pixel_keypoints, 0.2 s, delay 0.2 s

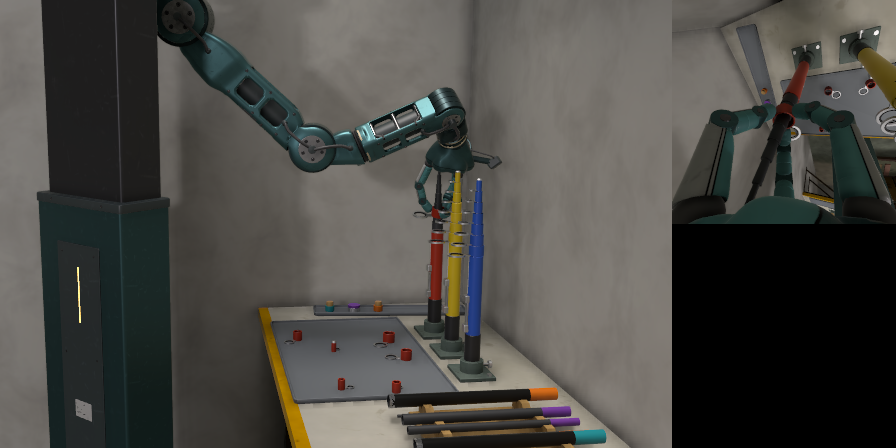R 217 -35 1797, -14 89 44, -59 28 -76, 24, tips 0 -20 152, 17 10 152, -18 11 153. Base. Camera 548, 1 -99 -17

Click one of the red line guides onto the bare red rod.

R617414493606483498598490504t500502499i498499499m502498499 B500500500
